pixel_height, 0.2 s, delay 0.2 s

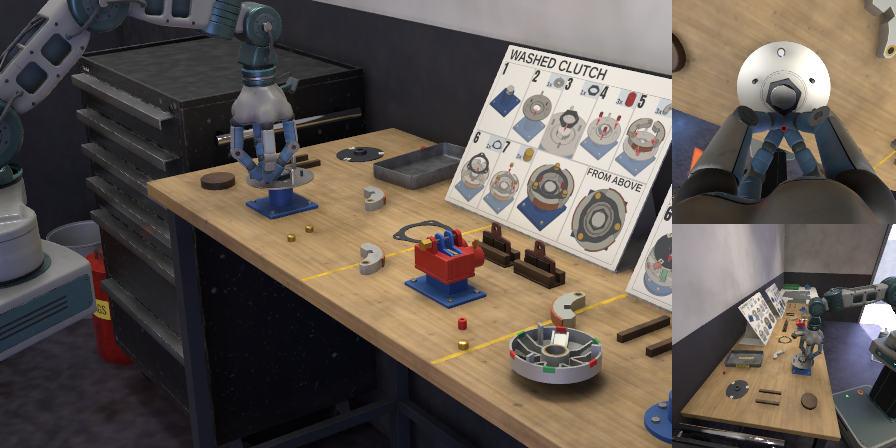R -152 573 1813, 0 100 0, 23 0 -97, 7, tips 0 -13 156, 13 0 156, 0 13 156, -13 0 157. Base. Camera 654, -2 35 94, 100 5 0

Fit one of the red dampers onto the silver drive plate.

R266172078500500500505t500497500i503500500m500504500r497500500 B500500500
